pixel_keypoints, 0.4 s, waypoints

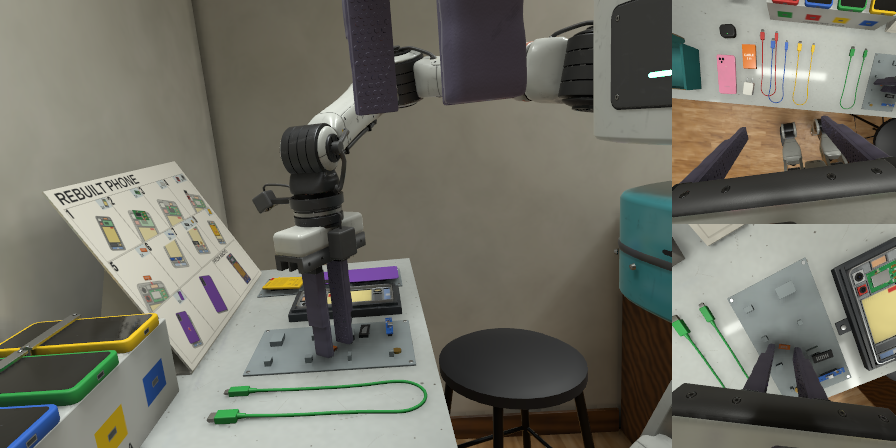R -2 158 663, 11 97 21, 62 -24 75, 32. L 34 -64 219, 11 97 21, -16 -19 97, 128. Camera 313, -11 -97 -21

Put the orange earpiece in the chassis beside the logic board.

R488551502485689501509665501 L552054499536304499652253499
